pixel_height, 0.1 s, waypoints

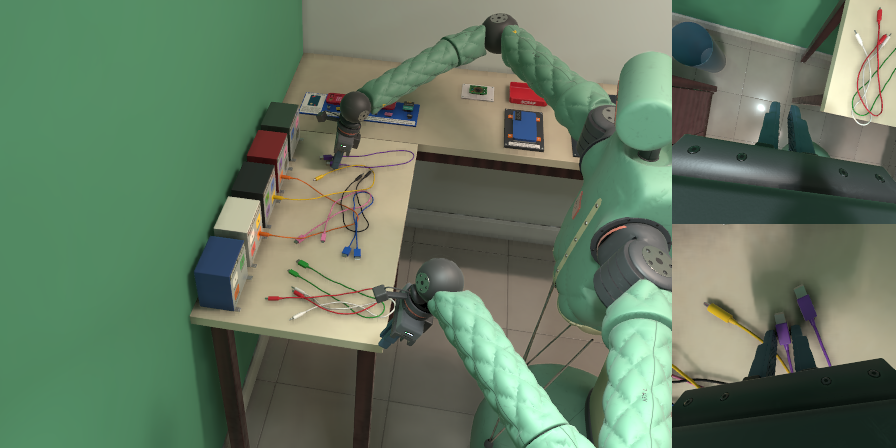R 13 1351 1730, -25 97 3, 9 0 100, 20. L 113 1167 916, -42 90 8, 18 0 98, 12. Base. Camera 1366, 1 68 73, 100 -1 0

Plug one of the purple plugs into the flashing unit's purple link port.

R335161015500501500480 L385338199500499500500
